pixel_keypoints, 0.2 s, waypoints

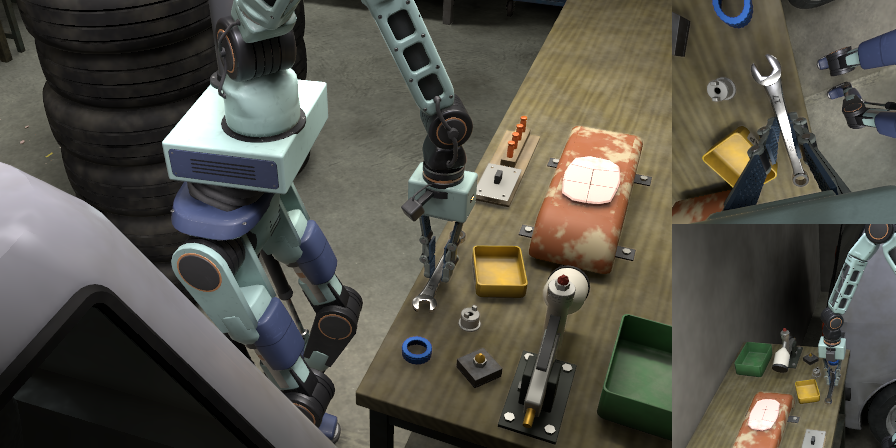R 172 71 1306, 4 80 60, -91 -22 36, 18. Base. Camera 899, -4 -79 -61

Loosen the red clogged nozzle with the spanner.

R608440475611532479598528474 B500500500
